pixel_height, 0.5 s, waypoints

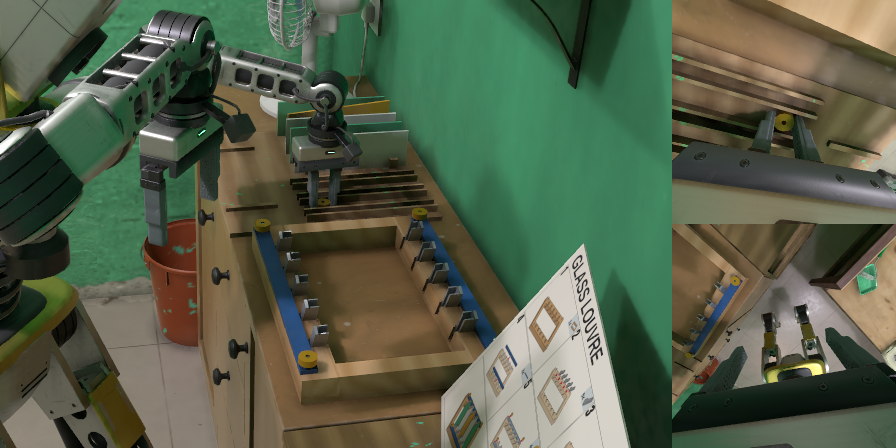R -147 615 1086, 0 100 0, -38 0 -92, 110. L 21 913 1673, 0 100 0, -95 -1 -32, 25. Base. Camera 941, 2 50 87, 100 -5 0

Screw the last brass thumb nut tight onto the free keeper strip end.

R183210326 L340186083501462500475 B500500500
